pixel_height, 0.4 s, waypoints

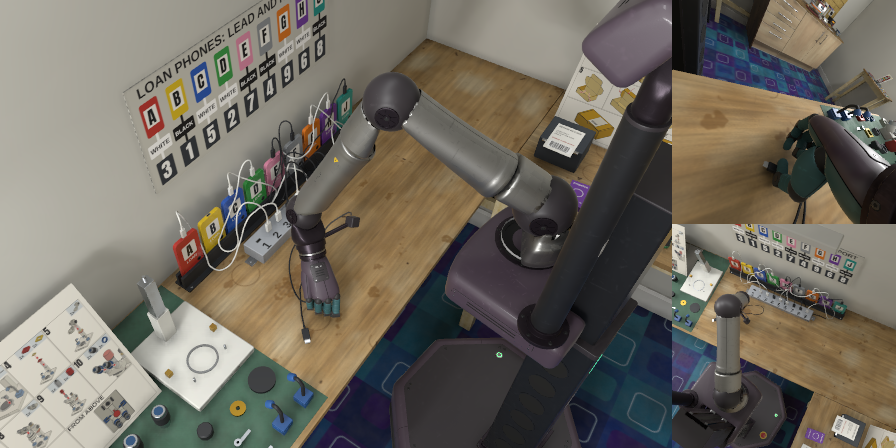R -15 1163 746, 1 100 0, 31 0 -95, 6, tips 17 32 106, 18 62 108, 7 43 74, -10 40 66, -22 39 60. Base. Camera 1168, 0 76 65, 100 0 0

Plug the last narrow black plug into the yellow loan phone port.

R326302004500500500501t501500501i500500499m500500500r500500500l500500500
